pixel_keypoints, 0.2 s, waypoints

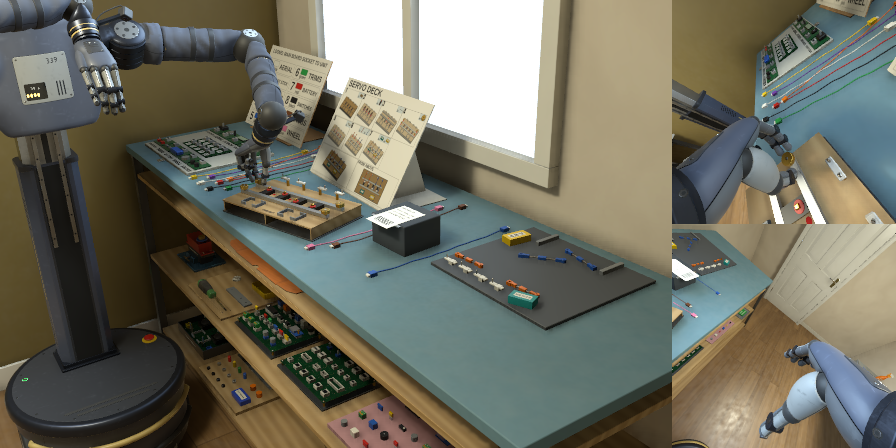R -486 -263 1617, 5 92 40, 52 31 -79, 96, tips 15 -12 123, 21 106 124, 4 106 125, -13 107 122, -28 104 102. L -209 -124 2029, 5 92 40, 67 26 -69, 26, tips 15 -26 124, 24 -67 125, 6 -67 125, -10 -41 62, -22 -40 57. Base. Camera 1544, -5 -92 -40

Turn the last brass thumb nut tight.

R266234500t500500500 L419366500429430505417429496t500500500i500500500m500499501r500500502l501500502 B500500500
